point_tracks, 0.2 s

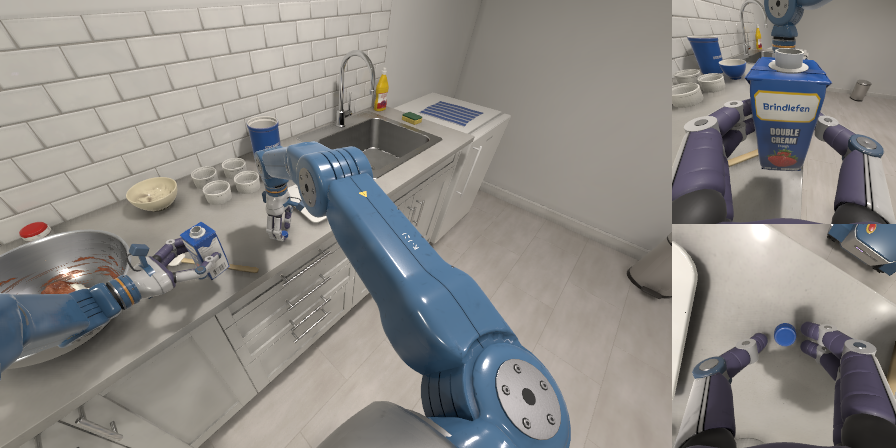R -162 19 851, -1 74 67, -30 63 -71, 37, tips 0 -27 146, 12 26 147, -12 26 147. L -297 60 624, 58 -41 71, 81 40 -43, 49, tips 0 34 145, 12 -32 146, -12 -32 146. Camera 614, 1 -74 -68
0: (277.2, 197.9, 0.770)
1: (286.1, 223.4, 0.871)
2: (278.1, 235.4, 0.830)
3: (0.000, -0.027, 0.146)
4: (0.012, 0.026, 0.147)
5: (-0.012, 0.026, 0.147)
10: (147.1, 278.6, 0.539)
11: (212.9, 256.4, 0.610)
12: (194.3, 242.8, 0.639)
13: (0.000, 0.034, 0.145)
14: (0.012, -0.032, 0.146)
15: (-0.012, -0.032, 0.146)

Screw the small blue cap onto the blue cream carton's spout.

0: (277.2, 197.8, 0.770)
1: (286.1, 223.3, 0.871)
2: (278.0, 235.4, 0.830)
5: (-0.012, 0.027, 0.147)
10: (147.0, 278.5, 0.539)
11: (210.8, 254.8, 0.612)
12: (196.2, 244.1, 0.635)
13: (0.000, 0.020, 0.142)
14: (0.012, -0.021, 0.144)
15: (-0.012, -0.021, 0.144)
